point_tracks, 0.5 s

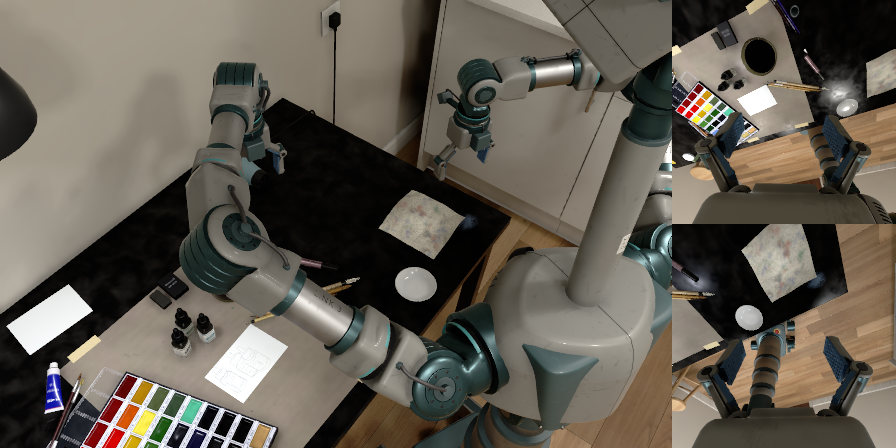R 259 -115 1299, 0 64 77, 88 -36 30, 96. L -155 -83 1164, 0 64 77, 88 -36 30, 96. Camera 1197, 0 -64 -77
0: (469.4, 123.2, 1.207)
1: (436.4, 176.7, 1.282)
2: (482.5, 158.2, 1.317)
10: (244.2, 129.8, 1.071)
11: (279.7, 168.2, 1.181)
12: (222.0, 189.2, 1.146)

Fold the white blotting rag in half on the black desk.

0: (455.2, 128.8, 1.249)
1: (423.9, 175.6, 1.333)
2: (469.6, 166.9, 1.350)
10: (244.2, 129.4, 1.070)
11: (279.7, 167.7, 1.180)
12: (221.9, 188.8, 1.145)
